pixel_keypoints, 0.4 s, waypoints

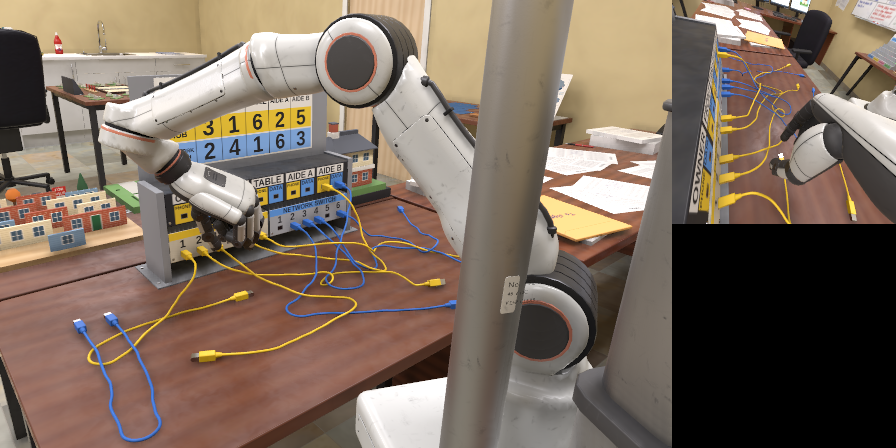R -202 34 1003, -5 77 64, 100 -1 8, 23, tips 21 36 177, 22 98 178, 9 62 105, -14 57 94, -31 55 84. Base. Camera 508, 2 -93 -36

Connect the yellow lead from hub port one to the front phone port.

R385465501387540503408547482t500500500i500499500m500500500l500500500 B500500500
